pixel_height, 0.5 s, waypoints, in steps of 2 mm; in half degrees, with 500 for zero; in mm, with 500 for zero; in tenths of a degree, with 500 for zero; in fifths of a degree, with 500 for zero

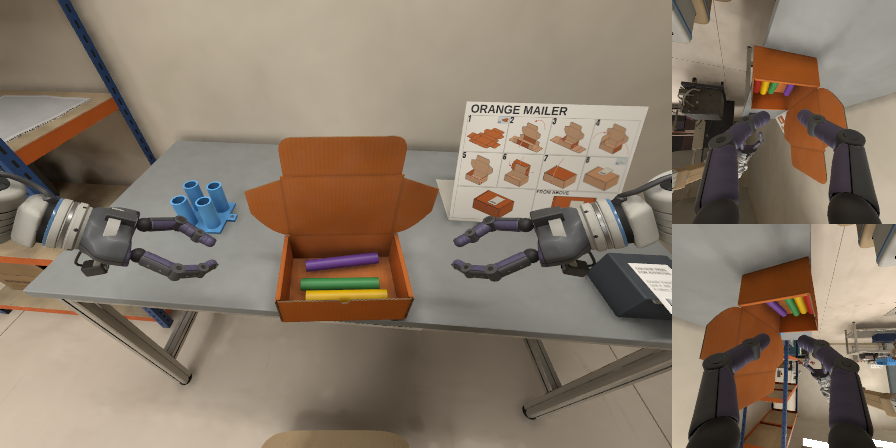R 201 334 270, -72 64 27, -34 0 -94, 32, tips 0 -25 146, 0 24 147. L -206 335 272, 72 64 26, -34 0 94, 32, tips 0 24 146, 0 -24 147. Base. Head 0 45. Camera 1300, 0 71 71, 100 0 0

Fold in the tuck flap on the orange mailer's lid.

R412279468496462482505t500498500i500503500 L223152542509527473504t500503500i500498500 B500500500
